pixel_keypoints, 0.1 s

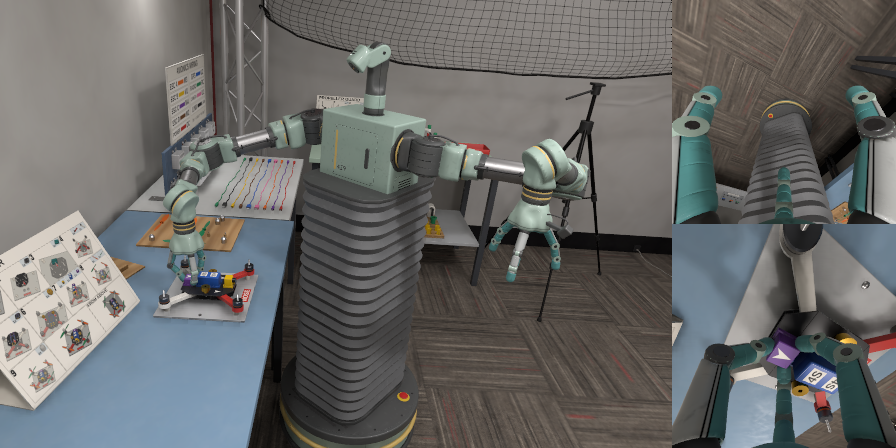R -424 156 1426, -1 92 39, 100 0 2, 29, tips 0 -20 145, 21 11 145, -21 12 146. L 419 86 1116, -7 91 41, -52 31 -79, 142, tips 0 82 147, 71 -41 147, -71 -41 147. Base. Camera 810, 6 -91 -41

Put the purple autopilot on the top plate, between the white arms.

R350522500348578500360578500t500521489i471483483m530483481 L692482499672575499688536499 B500500500
